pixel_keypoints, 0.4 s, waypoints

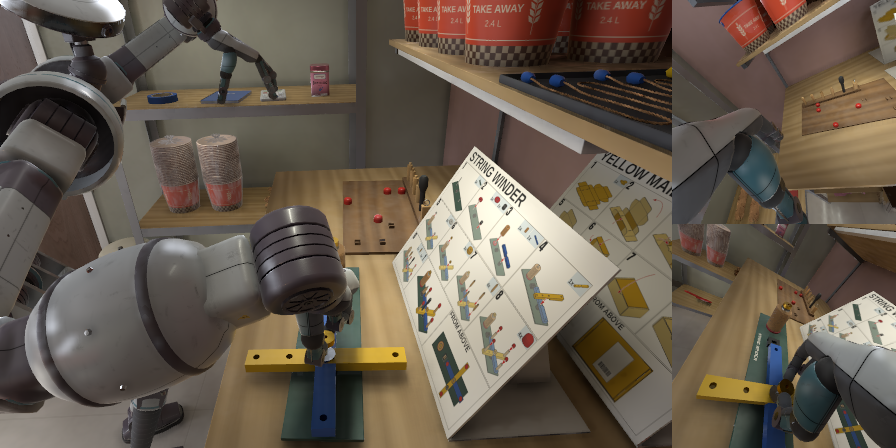R -11 176 596, 2 88 47, 36 -45 82, 10, tips 24 36 133, 26 77 135, 9 55 79. L -243 -354 1111, 2 88 47, -91 21 -35, 119, tips 21 14 152, 30 -130 154, 6 -130 154. Camera 1406, -2 -88 -47

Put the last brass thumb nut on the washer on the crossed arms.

R488579505488685512493671498t500507498i501493497m500500500 L406236500
